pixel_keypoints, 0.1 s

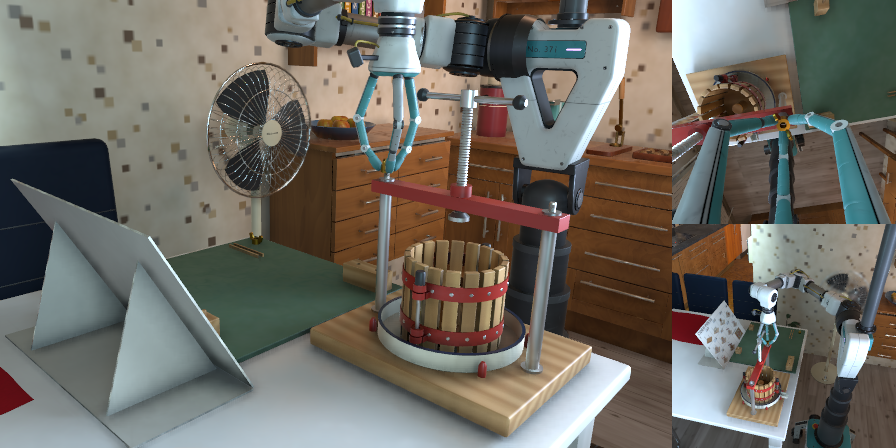R 86 -99 992, -4 96 28, -11 -28 95, 15, tips 0 -15 199, 12 6 200, -11 6 200. Base. Camera 1234, 2 -96 -28

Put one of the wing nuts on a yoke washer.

R555300500551412507549408493t500508498i490494496m508495497 B500500500
